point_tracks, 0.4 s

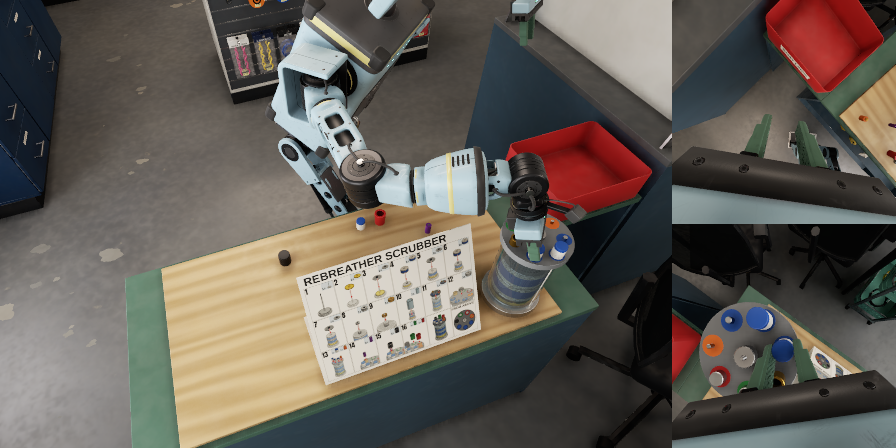R 432 55 950, 37 68 63, -39 73 -56, 26. L 576 -562 1327, 25 72 65, -60 64 -48, 34. Base. Camera 1084, -5 -62 -78
0: (529.6, 209.5, 0.874)
1: (536.2, 240.6, 0.963)
2: (533.4, 256.6, 0.937)
10: (527.2, -5.0, 1.249)
11: (522.2, 41.0, 1.314)
12: (529.3, 33.1, 1.340)
base: (0.000, 0.000, 0.000)

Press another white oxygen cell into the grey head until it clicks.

0: (529.9, 209.6, 0.874)
1: (536.2, 242.1, 0.960)
2: (533.9, 255.2, 0.939)
10: (527.3, -4.7, 1.249)
11: (522.3, 41.2, 1.314)
12: (529.4, 33.3, 1.340)
